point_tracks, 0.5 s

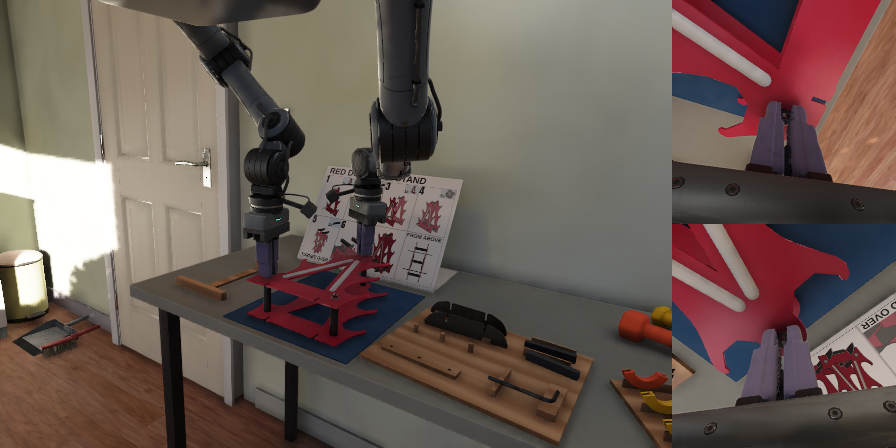R 70 61 1039, -4 97 23, -43 -22 87, 8. L -139 92 876, -3 97 24, -41 20 -89, 9. Base. Camera 400, 4 -97 -24
0: (366.4, 199.4, 1.011)
1: (366.7, 249.8, 1.027)
2: (360.9, 246.6, 1.052)
10: (266.2, 210.7, 0.848)
11: (262.9, 270.2, 0.863)
12: (270.6, 266.1, 0.889)
base: (0.000, 0.000, 0.000)

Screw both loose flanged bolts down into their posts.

0: (366.6, 199.0, 1.012)
1: (361.8, 248.6, 1.032)
2: (365.7, 246.8, 1.048)
10: (265.6, 210.2, 0.847)
11: (261.0, 267.8, 0.874)
12: (270.9, 267.8, 0.876)
